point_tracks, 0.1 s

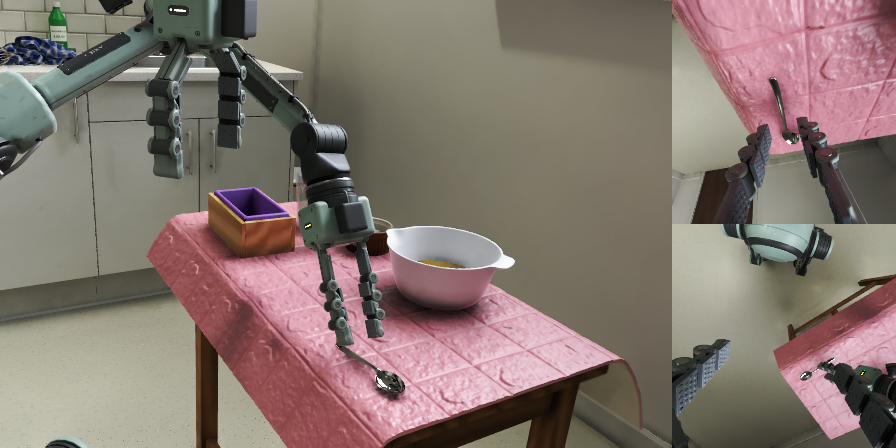R -128 -60 607, -7 94 34, 25 -31 92, 116. L 28 130 812, 20 97 -10, 84 -12 52, 34. Camera 444, 7 -94 -34
0: (200.3, 28.1, 0.566)
1: (165.6, 177.1, 0.545)
2: (229.7, 145.3, 0.669)
10: (337.9, 233.0, 0.824)
11: (374.4, 320.7, 0.826)
12: (339.3, 329.4, 0.798)

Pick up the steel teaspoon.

0: (200.4, 28.2, 0.567)
1: (165.7, 177.1, 0.545)
2: (229.8, 145.3, 0.669)
10: (337.4, 239.5, 0.827)
11: (373.8, 326.8, 0.829)
12: (338.9, 335.8, 0.801)
